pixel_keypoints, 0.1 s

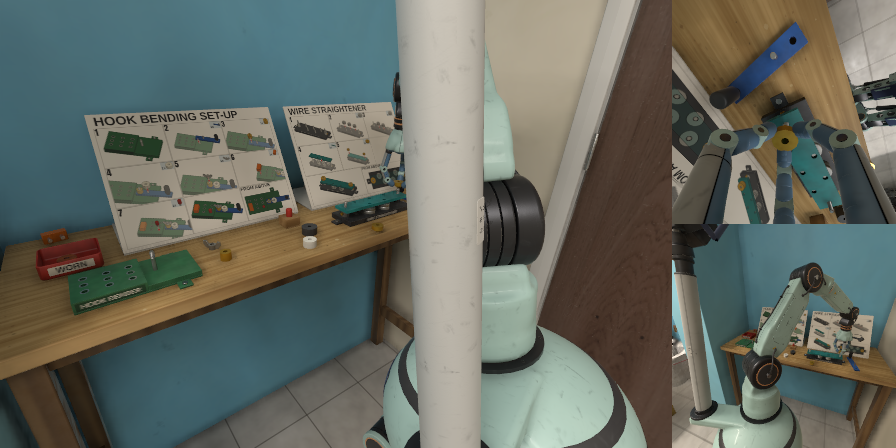R 181 -122 994, -2 90 44, -33 41 -85, 23, tips 0 -18 146, 17 10 146, -17 10 146. Base. Camera 364, 2 -91 -41

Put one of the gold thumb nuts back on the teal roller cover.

R566377503562437497560442510t500510495i487494494m514492493 B500500500
